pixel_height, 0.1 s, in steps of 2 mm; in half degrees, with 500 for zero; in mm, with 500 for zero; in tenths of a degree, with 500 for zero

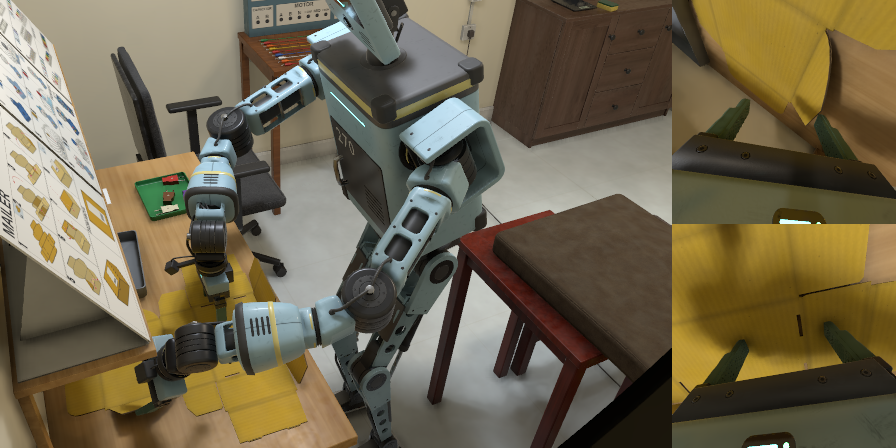R -231 1048 1040, -1 100 -1, -41 0 91, 106. L -333 986 768, -64 74 20, 36 51 -78, 91. Base. Camera 1883, 3 61 80, 100 -5 0

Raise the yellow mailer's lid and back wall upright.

R215311409500497499501 L136393444518503508499 B500500500
